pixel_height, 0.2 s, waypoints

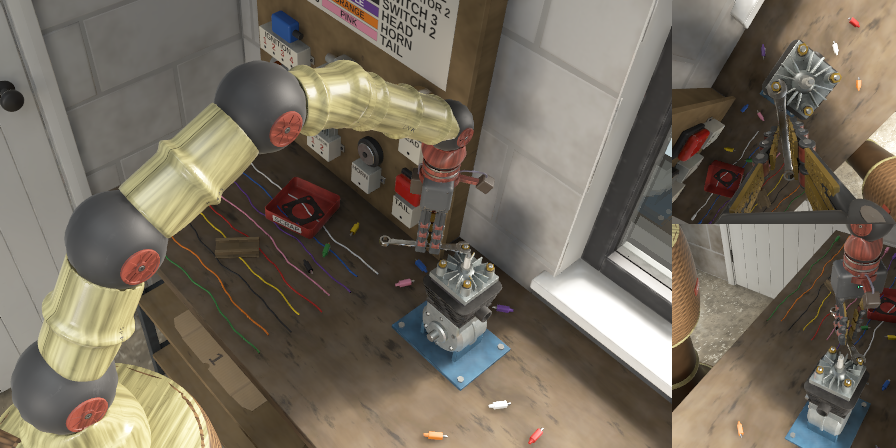R 192 1049 942, 0 100 0, -18 0 -98, 15. Base. Camera 1306, 1 73 68, 100 -2 0

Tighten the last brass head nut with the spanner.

R430228261505520498485 B500500500
